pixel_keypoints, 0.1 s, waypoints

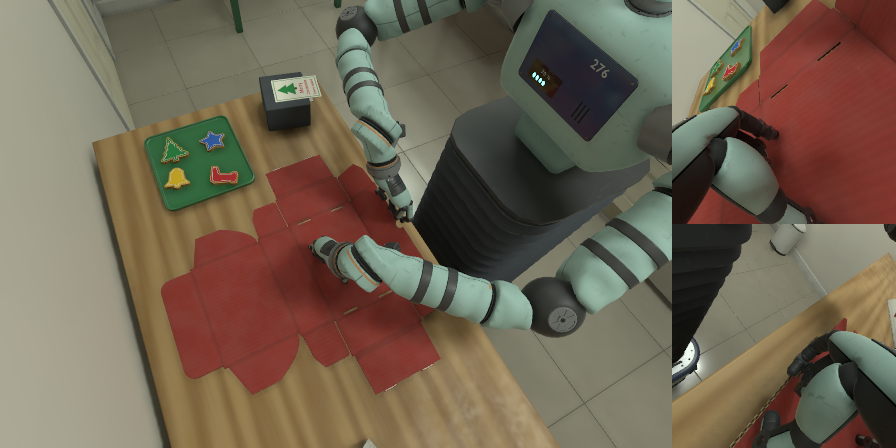R 118 -33 840, -12 39 91, 59 77 -25, 25, tips 13 13 90, 13 65 90, 6 36 63. L -16 82 811, -5 50 87, 70 63 -33, 62, tips 11 11 103, 12 -92 103, 5 -36 62. Base. Camera 759, 5 -48 -87

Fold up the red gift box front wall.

R576437542557460541567489536t500500500i499501501m500500500 L493523516503576518481546511t511490503i503501500m500500500 B500500501
